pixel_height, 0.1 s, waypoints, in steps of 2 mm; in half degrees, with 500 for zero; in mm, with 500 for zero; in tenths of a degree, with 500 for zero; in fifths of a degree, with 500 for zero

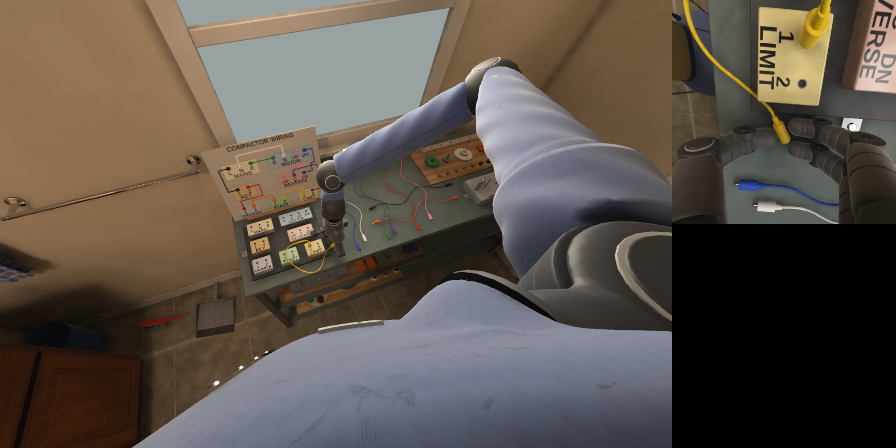R -8 868 436, 1 100 0, -35 1 94, 12, tips 0 -19 159, 15 14 160, -15 16 161. Base. Head -19 58. Camera 1732, 0 85 52, 100 0 0

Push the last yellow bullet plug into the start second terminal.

R334243433500501500501t500498500i500493500m500501500 B500501500 E500499
